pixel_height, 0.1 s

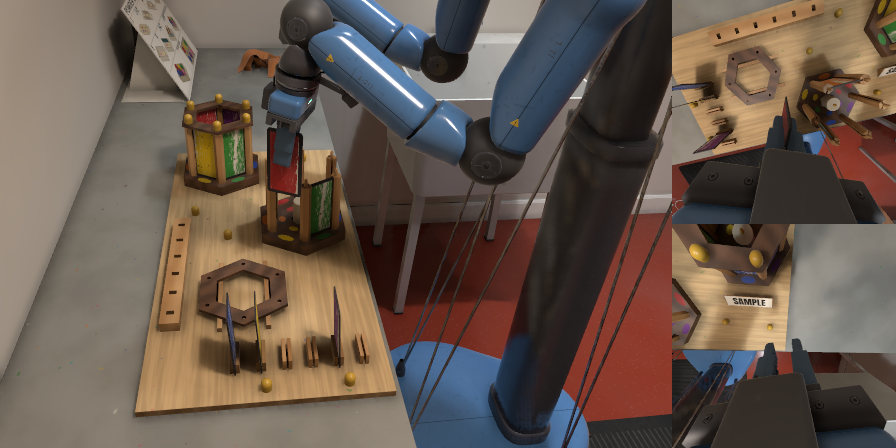R -71 504 1292, -14 99 6, -37 -11 92, 23. L -64 475 860, -15 99 4, 29 1 96, 6. Base. Camera 726, 3 58 82, 100 -4 0

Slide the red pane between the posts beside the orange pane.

R294074222 L283138258503471501494 B500500500
